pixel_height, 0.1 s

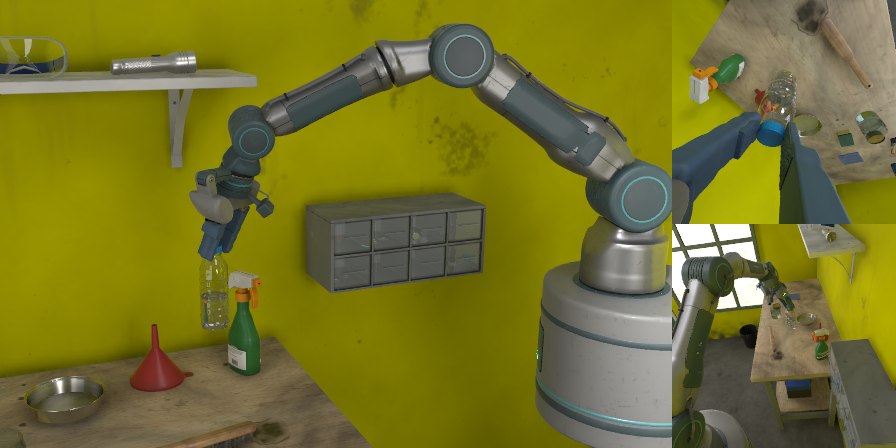R -232 418 1417, -35 91 20, -51 -1 -86, 30. Camera 750, 0 25 97, 100 -1 0

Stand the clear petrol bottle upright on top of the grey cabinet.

R231230361500508499470
